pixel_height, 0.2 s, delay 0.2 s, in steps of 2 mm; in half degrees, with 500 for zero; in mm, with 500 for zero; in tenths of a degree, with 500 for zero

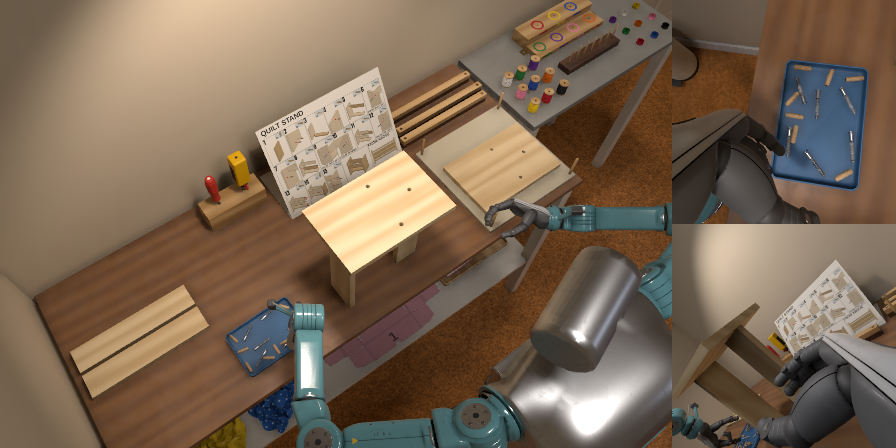R 382 1342 780, -81 0 -58, -58 3 81, 38, tips 15 20 124, 21 73 125, 4 73 125. L -132 1479 585, -7 67 74, 16 -73 67, 49, tips 15 -3 124, 15 -90 125, 6 -44 74. Base. Camera 2397, -2 86 51, 100 2 0

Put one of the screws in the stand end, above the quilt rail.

R497226528500500500501t500500500i500500500m500500500 L293322452476573535499t499500500i500500500m500500500 B500500500
